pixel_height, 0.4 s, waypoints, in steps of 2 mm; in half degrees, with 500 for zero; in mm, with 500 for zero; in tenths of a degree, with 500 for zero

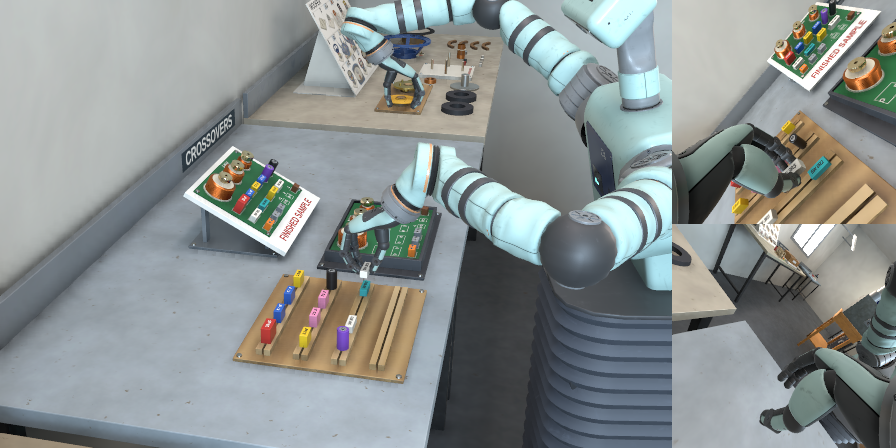R 156 543 1878, 0 100 0, 100 0 -4, 39, tips 12 13 105, 18 65 105, 3 65 105. L 52 615 1200, -1 100 0, 98 1 -22, 8, tips 13 -28 104, 21 -48 106, 6 -49 105. Base. Camera 1538, 0 41 91, 100 -1 0

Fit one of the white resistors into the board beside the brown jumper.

R401102497500500500500t500500500i500500500m500501500 L385228464500500500492t501489496i498505498m499505498 B500500500
